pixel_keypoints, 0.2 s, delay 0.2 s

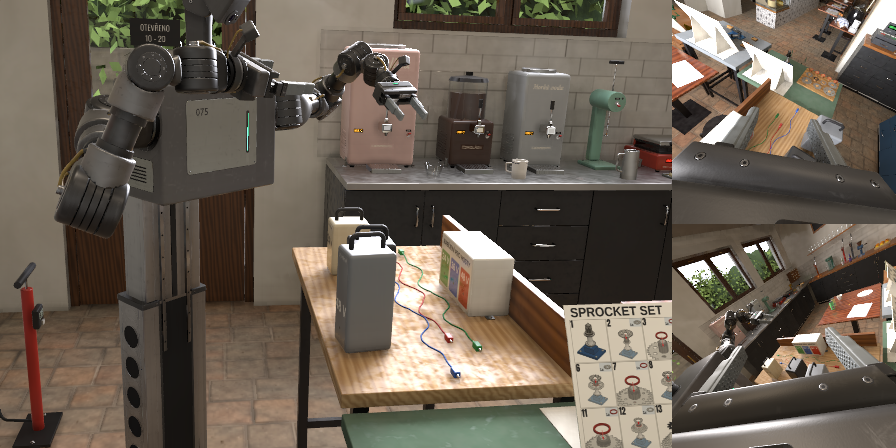R -93 -277 1313, 68 -10 73, 68 48 -56, 110. L 204 -294 1876, 43 70 -57, -86 12 -51, 68. Base. Camera 757, 4 -96 -27

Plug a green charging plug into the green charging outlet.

R400274500428261500472298500 L572337482578386490599385480 B500500500
